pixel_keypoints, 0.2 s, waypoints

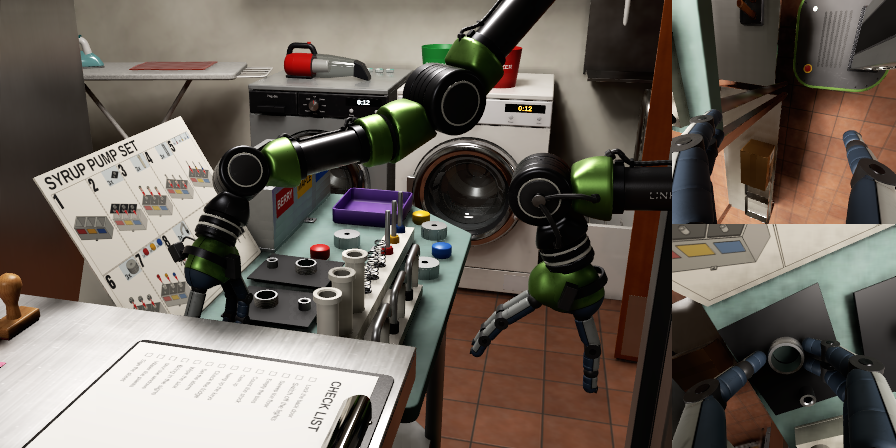R -172 161 1050, 1 94 34, 53 -29 80, 39, tips 0 -28 145, 12 28 146, -12 28 146. L 258 179 939, -24 89 39, 94 32 -16, 126, tips 0 75 145, 12 -74 147, -12 -74 147. Base. Camera 1340, -1 -94 -34

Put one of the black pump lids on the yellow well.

R376552501370677504394654498t500504500i500496500m500496500 L729586500751733500642675500i500500500m500500500 B500500500
